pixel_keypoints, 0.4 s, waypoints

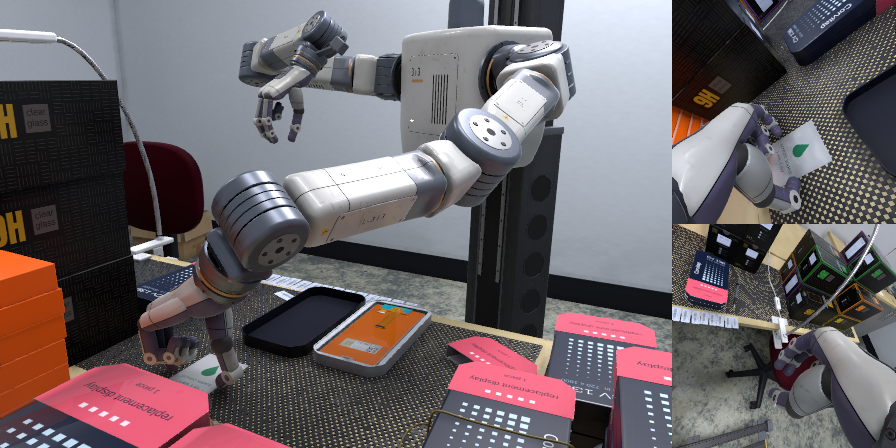R -108 -176 1104, 1 97 26, -89 12 -44, 24, tips 15 27 124, 24 66 125, 6 66 125, -10 40 66, -21 39 60. L -155 169 615, -1 97 26, 88 13 -46, 38, tips 14 -10 114, 16 -83 116, 6 -44 74, -10 -40 66, -22 -39 59. Base. Camera 1026, -1 -97 -26

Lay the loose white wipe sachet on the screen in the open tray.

R444275499457366501433369498t500500500i500500500m500500500r500500500l500500500 L356582504380742503344724500t501498499i500502498m500501499r500500500l501500499 B500500500
